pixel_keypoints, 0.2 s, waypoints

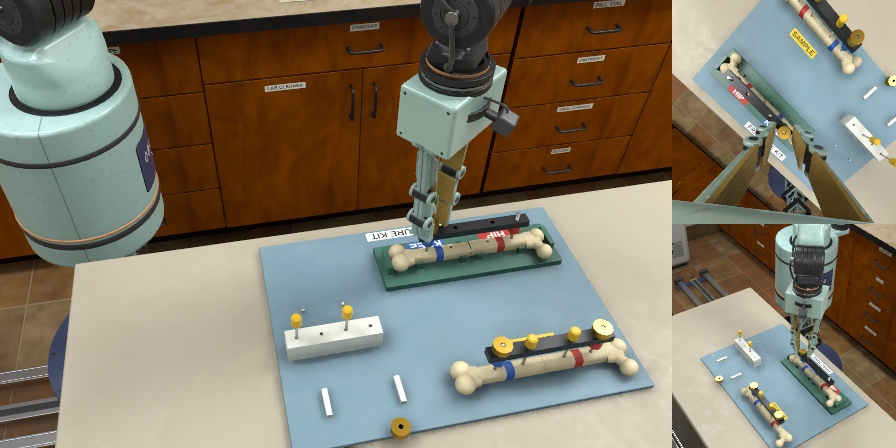R 142 -10 941, -1 70 71, -66 53 -54, 33. Base. Camera 775, 1 -70 -71

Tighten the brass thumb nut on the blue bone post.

R605394500601478496587498505 B500500500
